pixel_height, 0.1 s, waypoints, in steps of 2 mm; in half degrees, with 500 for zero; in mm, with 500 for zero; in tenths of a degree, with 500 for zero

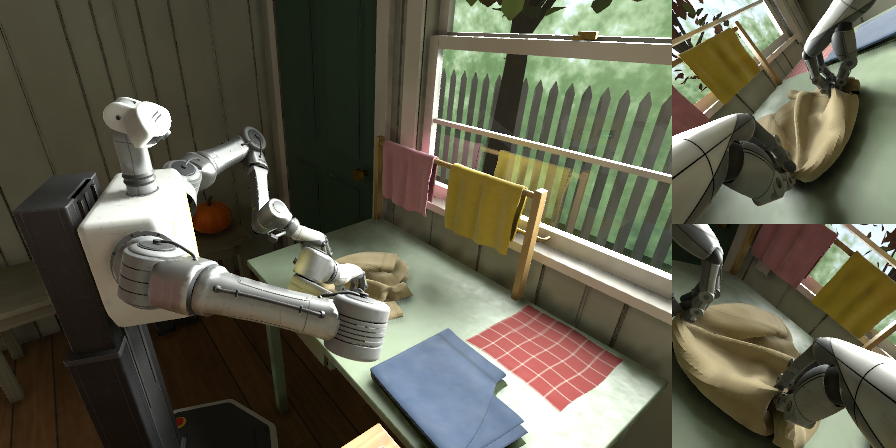R 27 744 964, 13 98 11, 76 -17 63, 0, tips 19 51 131, 26 63 136, 5 61 135, -11 56 132. L -72 743 1127, 17 98 -1, -98 18 7, 0, tips 18 -47 133, 26 -63 136, 6 -57 134, -11 -59 131. Base. Camera 1598, -1 46 89, 100 2 0

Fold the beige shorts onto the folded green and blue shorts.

R350295427t503528483i495475489m500488494r500501500 L318263429500500501512t498513503i497500498m500492501r500494500 B500501500
